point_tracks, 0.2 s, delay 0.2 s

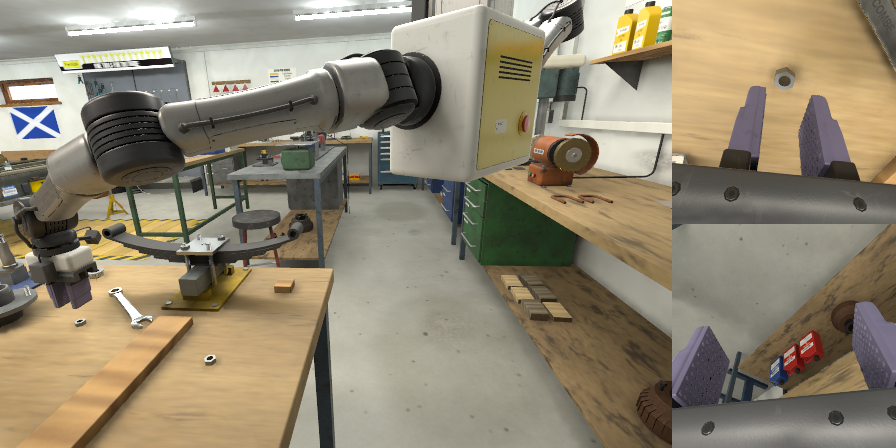R 383 -343 1180, 4 95 30, 72 -24 65, 94. L -520 147 670, 4 95 30, 99 1 -14, 28. Base. Camera 383, -4 -95 -30
0: (447.0, 87.5, 1.144)
1: (436.2, 125.3, 1.143)
2: (452.9, 123.8, 1.217)
10: (54.3, 240.6, 0.633)
11: (82.5, 297.9, 0.666)
12: (61.1, 296.9, 0.673)
base: (0.000, 0.000, 0.000)

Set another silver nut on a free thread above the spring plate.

0: (447.0, 87.5, 1.144)
1: (436.2, 125.3, 1.143)
2: (452.9, 123.7, 1.217)
10: (57.5, 250.4, 0.639)
11: (85.3, 306.7, 0.672)
12: (64.1, 305.6, 0.679)
